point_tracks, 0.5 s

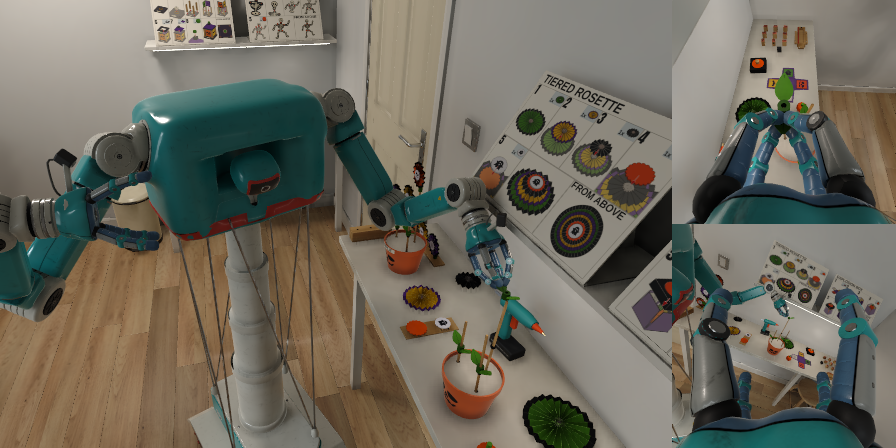R -300 -24 752, 94 -11 33, 29 78 -56, 126, tips 0 -73 123, 72 0 123, 0 72 123, -72 0 123. L 343 121 988, 24 90 -35, -55 -17 -82, 1, tips 0 7 123, 8 0 123, 0 -7 123, -7 0 123. Base. Camera 953, 1 -85 -52
0: (62.1, 215.8, 0.713)
1: (144.1, 174.8, 0.793)
2: (150.3, 244.6, 0.712)
3: (0.000, -0.073, 0.123)
4: (0.072, 0.000, 0.123)
5: (0.000, 0.072, 0.123)
6: (-0.072, 0.000, 0.123)
10: (478.7, 228.9, 1.030)
11: (497.4, 280.6, 0.979)
12: (500.0, 281.3, 0.996)
13: (0.000, 0.007, 0.123)
14: (0.008, 0.000, 0.123)
15: (0.000, -0.007, 0.123)
16: (-0.007, 0.000, 0.123)
base: (0.000, 0.000, 0.000)

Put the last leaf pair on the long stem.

10: (479.4, 233.9, 1.033)
11: (498.6, 285.6, 0.982)
12: (501.1, 286.2, 0.999)
13: (0.000, 0.001, 0.119)
14: (-0.001, 0.002, 0.117)
15: (-0.001, 0.002, 0.118)
16: (0.003, 0.002, 0.117)
